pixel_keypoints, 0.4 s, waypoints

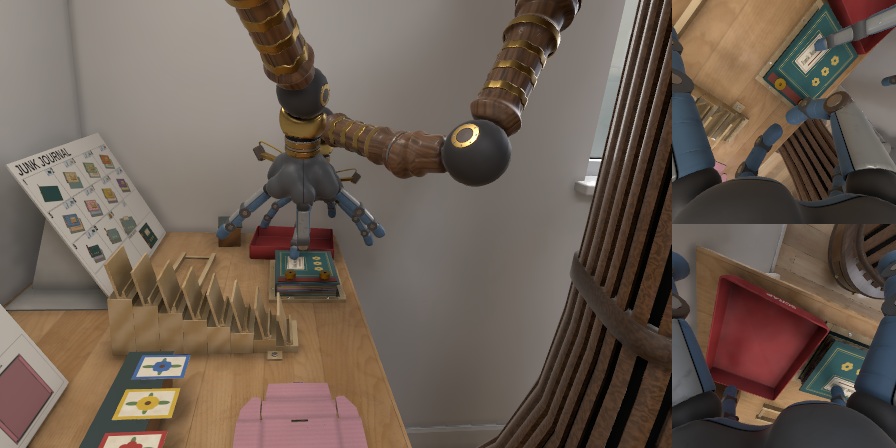R -52 33 1162, -4 93 37, -30 34 -89, 195, tips 0 -137 159, 138 0 162, -1 138 162, -138 0 162. L -64 30 874, -4 84 54, -8 -54 84, 14, tips 0 17 163, 146 0 157, 0 -17 162, -146 0 158. Base. Camera 434, 6 -95 -30

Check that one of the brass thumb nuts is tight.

R483432491495480493467525492t500500499i501500500m501500500r499500500 L466438500465514503466531497t500500500i500500501m499500500r500500500 B500500500
